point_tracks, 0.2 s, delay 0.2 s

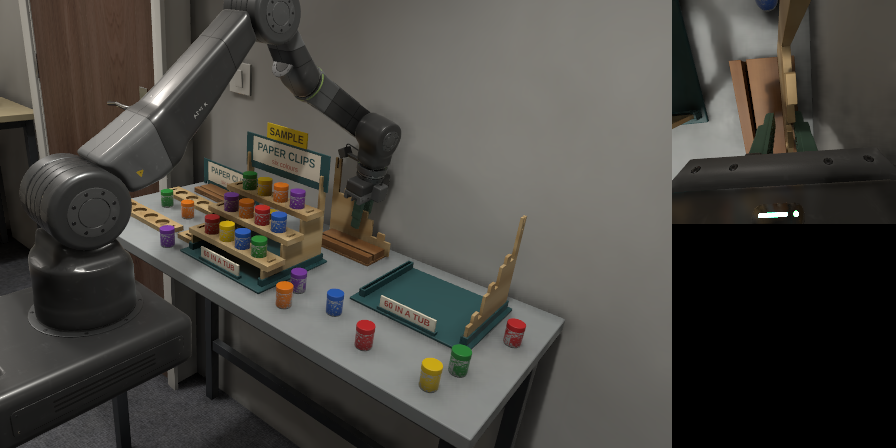R 57 -8 1254, -17 83 53, 64 -32 70, 22. Base. Camera 1358, 9 -92 -38
0: (368.9, 175.8, 1.190)
1: (353.4, 222.6, 1.239)
2: (363.9, 217.1, 1.268)
base: (0.000, 0.000, 0.000)

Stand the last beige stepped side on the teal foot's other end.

0: (369.1, 173.5, 1.188)
1: (356.4, 219.1, 1.245)
2: (361.4, 216.5, 1.259)
